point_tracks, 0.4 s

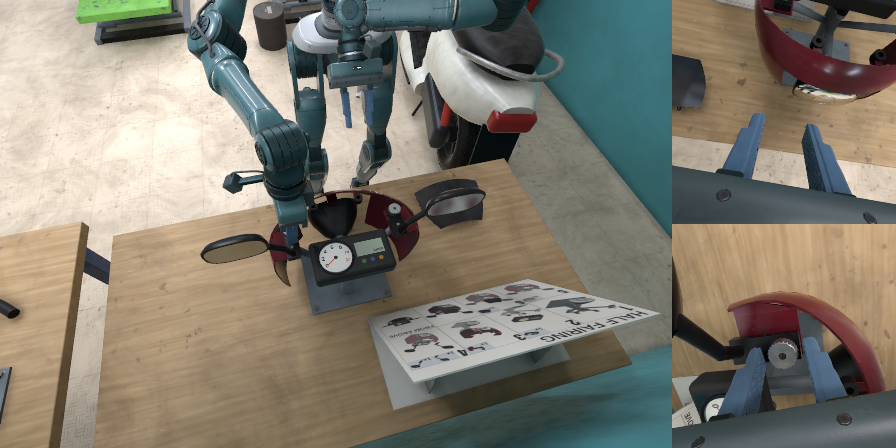R -91 9 637, -6 58 81, -29 -79 54, 37. L 52 -230 727, 12 92 38, -98 17 -10, 36. Base. Camera 786, 1 -48 -88
0: (284.9, 186.7, 0.540)
1: (291.9, 239.4, 0.622)
2: (285.7, 216.5, 0.652)
10: (353.0, 60.9, 0.681)
11: (345.8, 121.9, 0.724)
12: (370.2, 118.5, 0.729)
base: (0.000, 0.000, 0.000)

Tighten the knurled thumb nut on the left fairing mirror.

0: (285.0, 186.0, 0.541)
1: (301.7, 232.1, 0.634)
2: (275.8, 222.4, 0.643)
10: (353.1, 60.9, 0.681)
11: (345.9, 121.9, 0.724)
12: (370.3, 118.5, 0.729)
